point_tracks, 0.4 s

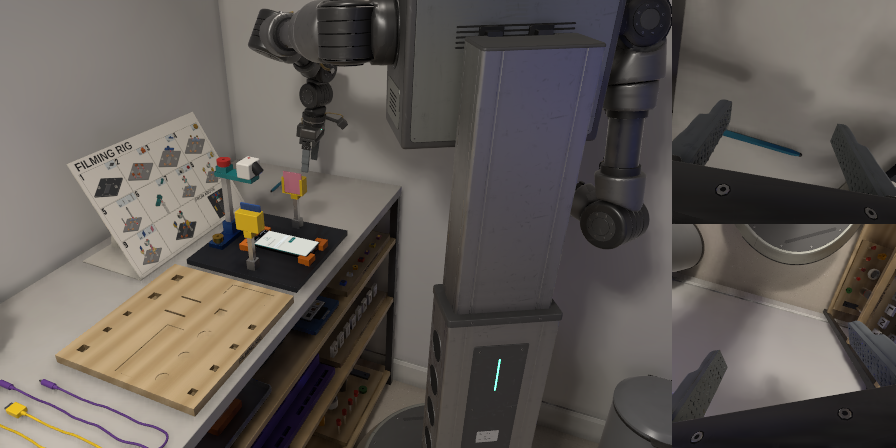R 392 -10 1382, 2 86 51, -100 6 -6, 110. L -79 -188 1631, -11 86 50, -23 47 -85, 90. Base. Camera 703, -2 -88 -48
0: (494.6, 176.6, 1.321)
1: (513.2, 217.6, 1.386)
2: (463.4, 220.4, 1.378)
10: (312.4, 123.0, 1.571)
11: (303.7, 167.8, 1.584)
12: (313.6, 154.3, 1.678)
base: (0.000, 0.000, 0.000)

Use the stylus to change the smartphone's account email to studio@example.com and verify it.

0: (494.6, 176.6, 1.320)
1: (513.2, 217.6, 1.385)
2: (463.4, 220.5, 1.378)
10: (296.9, 125.1, 1.581)
11: (297.6, 166.7, 1.614)
12: (293.8, 160.4, 1.658)
